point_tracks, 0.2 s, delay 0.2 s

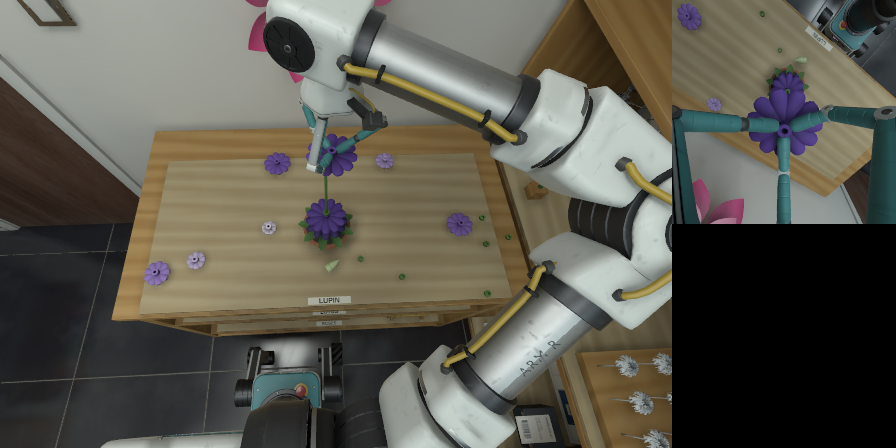R -8 -116 567, -2 41 91, -99 13 -7, 13, tips 0 -13 167, 12 7 167, -11 6 167. Base. Camera 1587, 2 -40 -91
0: (331.2, 110.2, 0.457)
1: (339.9, 157.9, 0.568)
2: (321.7, 159.9, 0.566)
3: (0.000, -0.013, 0.167)
4: (0.012, 0.007, 0.167)
5: (-0.011, 0.006, 0.167)
base: (0.000, 0.000, 0.000)

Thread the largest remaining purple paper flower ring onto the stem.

0: (323.7, 109.1, 0.455)
1: (329.9, 157.5, 0.566)
2: (319.0, 158.7, 0.564)
3: (0.000, -0.011, 0.167)
4: (0.009, 0.005, 0.166)
5: (-0.009, 0.004, 0.167)
